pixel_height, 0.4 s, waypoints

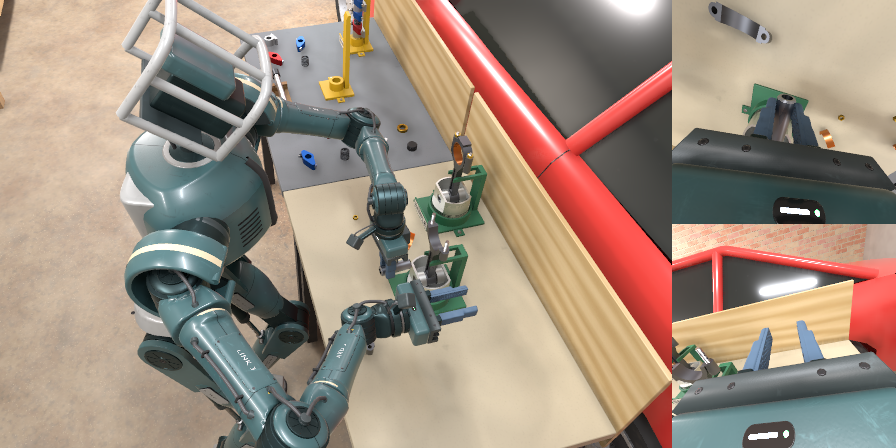R 247 914 590, 97 0 25, 25 0 -97, 36. L 121 1049 764, 5 99 -10, -30 11 95, 23. Base. Camera 1170, 0 76 65, 100 0 0

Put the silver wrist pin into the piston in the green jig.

R464300256 L388275107502504503477 B500500500
